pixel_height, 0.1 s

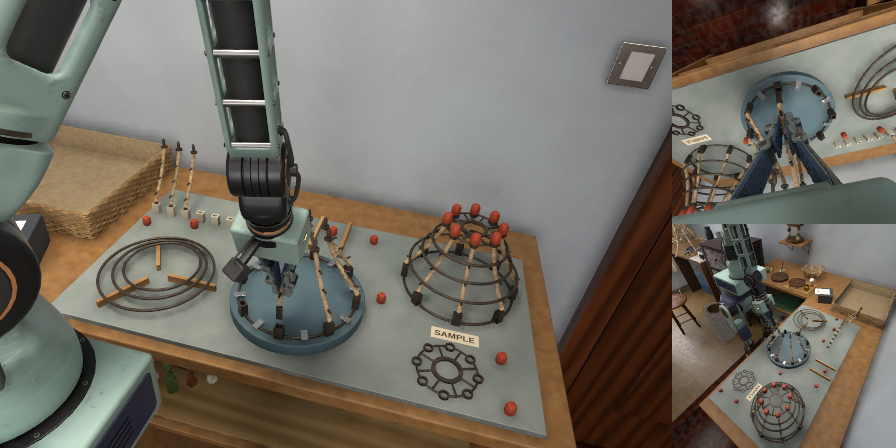R -46 537 586, 8 94 33, -97 0 23, 7. Base. Camera 686, 5 57 82, 100 -8 0

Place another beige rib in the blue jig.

R282285142500500500493 B500500500
